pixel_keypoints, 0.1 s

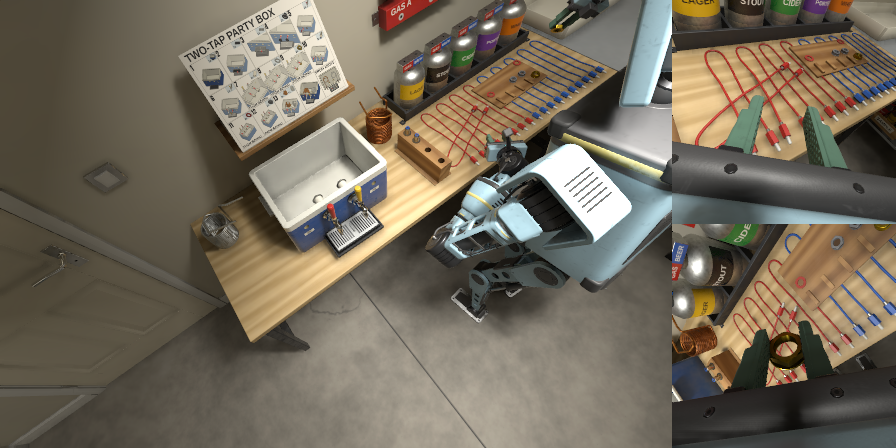R 754 -675 1055, -27 16 95, 96 8 26, 30. L 558 -300 1078, 11 -66 75, 98 -3 -17, 41. Base. Camera 1079, -16 -46 -87

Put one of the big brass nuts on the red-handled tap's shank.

R755158500716202504721204496 L668395501667369501648371501 B507511516
